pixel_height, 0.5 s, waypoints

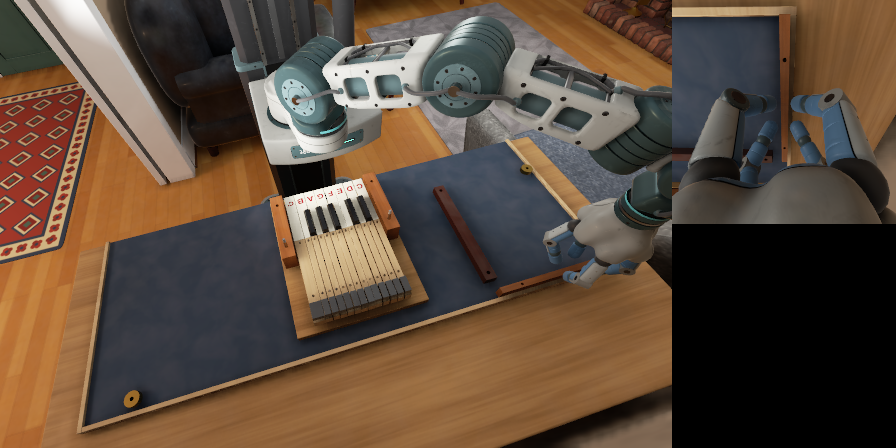R 408 557 268, 0 100 1, -49 1 -87, 34, tips 0 -26 158, 26 0 157, 0 26 157, -26 0 157. Base. Camera 621, -5 83 56, 100 6 0

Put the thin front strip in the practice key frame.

R568267047500500500501t500500500i500500500m500500500r500500500
